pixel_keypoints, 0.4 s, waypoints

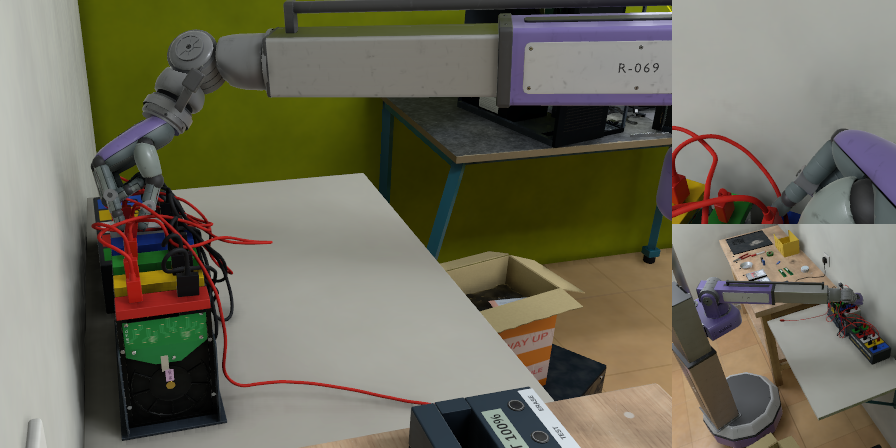R -254 -5 960, 16 98 -12, -97 13 -22, 0, tips 14 36 122, 17 60 122, 7 33 70, -8 29 63, -17 31 56. Base. Camera 604, 2 -90 -43

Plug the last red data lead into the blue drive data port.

R271355483301493502285498503t503519492i502484495m500500500r500500500l501500501 B500500500
